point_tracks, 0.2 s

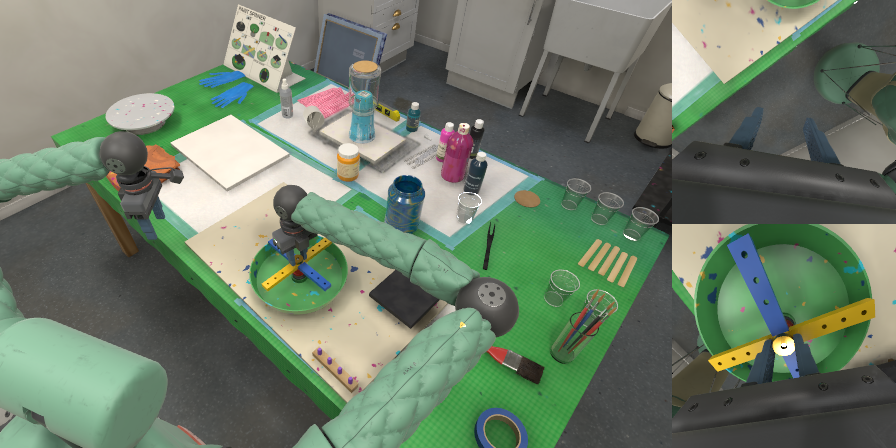R -106 94 1205, 1 70 72, 81 -43 41, 27. L -430 1 1035, 1 70 72, 0 72 -70, 57. Base. Camera 1061, 0 -69 -72
0: (293.3, 227.0, 1.119)
1: (289.5, 260.9, 1.195)
2: (303.9, 253.0, 1.214)
10: (137.7, 185.3, 0.949)
11: (149.7, 235.4, 1.008)
12: (159.2, 212.1, 1.062)
base: (0.000, 0.000, 0.000)

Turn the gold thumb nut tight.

0: (293.2, 226.9, 1.118)
1: (290.4, 257.6, 1.202)
2: (302.9, 255.8, 1.206)
10: (137.6, 185.4, 0.949)
11: (149.6, 235.5, 1.008)
12: (159.1, 212.1, 1.062)
